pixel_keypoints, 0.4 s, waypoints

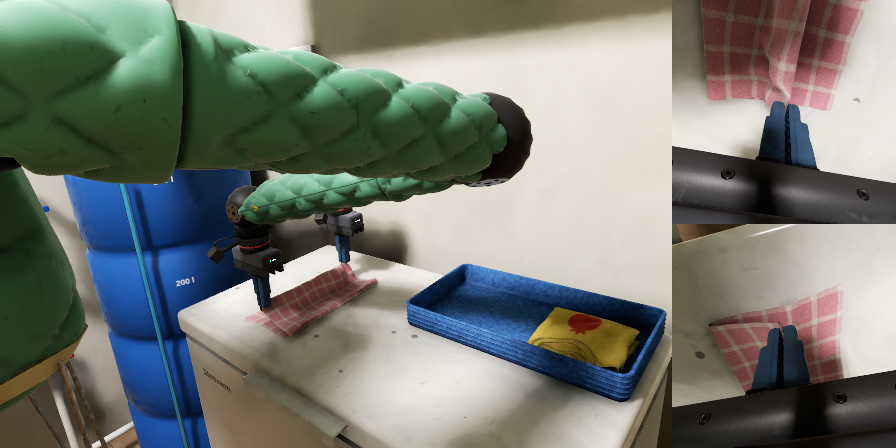R -154 164 988, 10 95 31, -72 -15 68, 2. L 21 84 1168, 10 95 31, -71 -15 68, 2. Base. Camera 504, -10 -95 -31

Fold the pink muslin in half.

R414549522427627520419622524 L497495521497558522505561518 B500500500
